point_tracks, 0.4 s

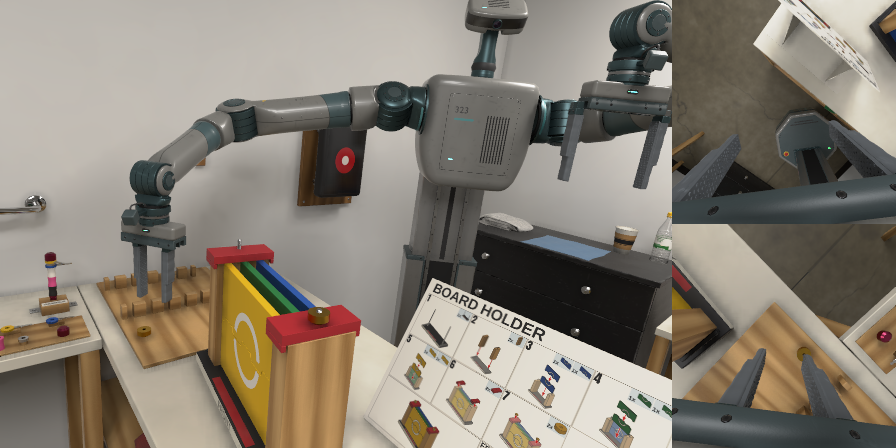R -405 155 932, -9 97 24, -96 -15 22, 52. L 493 -85 772, -10 97 24, -99 -11 4, 128. Base. Camera 551, 10 -97 -24
0: (152.8, 241.0, 0.903)
1: (167.6, 295.3, 0.924)
2: (139.7, 289.3, 0.940)
10: (618.5, 110.3, 0.743)
11: (561.0, 172.9, 0.775)
12: (642.3, 181.4, 0.769)
base: (0.000, 0.000, 0.000)

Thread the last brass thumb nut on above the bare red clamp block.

0: (142.4, 259.7, 0.951)
1: (157.9, 309.8, 0.979)
2: (127.9, 306.1, 0.981)
10: (618.4, 110.2, 0.743)
11: (561.0, 172.9, 0.775)
12: (642.4, 181.2, 0.769)
